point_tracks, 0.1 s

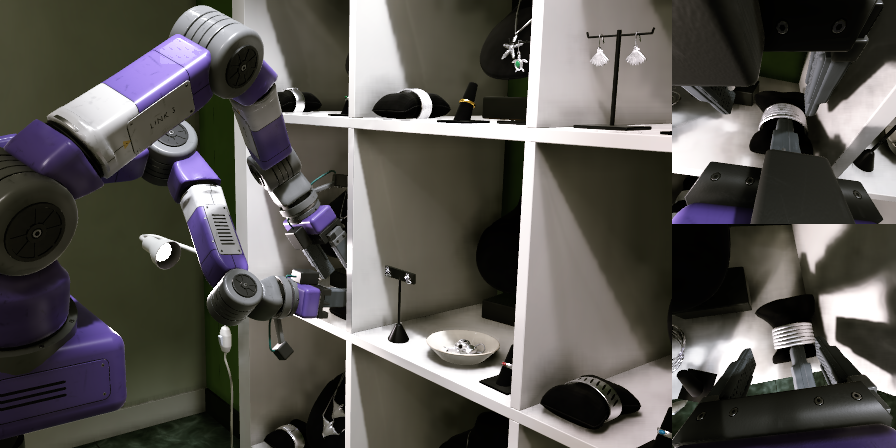R 8 81 1255, 50 81 31, 57 -3 -82, 84. L 21 128 1240, 80 6 60, 58 15 -80, 0. Camera 391, 1 -98 -18
0: (304.7, 213.5, 1.218)
1: (323.0, 268.5, 1.297)
2: (356.9, 269.6, 1.212)
10: (289.3, 296.4, 1.169)
11: (350.5, 297.7, 1.232)
12: (343.6, 295.0, 1.248)

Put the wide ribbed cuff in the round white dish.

0: (305.3, 214.0, 1.219)
1: (323.6, 268.9, 1.299)
2: (357.4, 270.0, 1.213)
10: (289.3, 298.2, 1.170)
11: (350.5, 300.6, 1.233)
12: (343.3, 297.7, 1.250)
